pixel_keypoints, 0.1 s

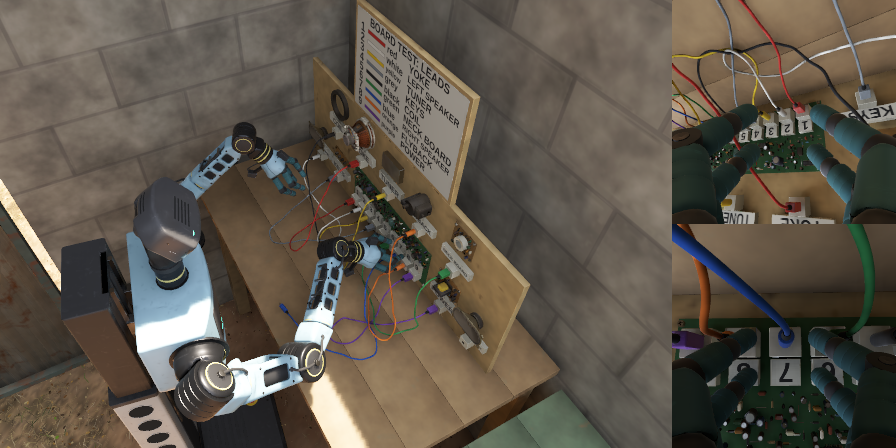R 157 86 1580, 74 7 67, -46 -67 59, 39, tips 19 -28 131, 19 26 130, -19 31 131, -19 -31 131. L -116 -123 1637, 62 52 58, 0 -75 66, 39, tips 19 28 131, 19 -28 131, -19 -28 131, -19 28 131. Base. Camera 1318, 0 -66 -75

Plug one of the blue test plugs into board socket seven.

R519541492555557489542530495t500495500i500511501m500500500r500500500 L433403500461425502460450498t500500500i500500500m500500500r500500500 B500500500
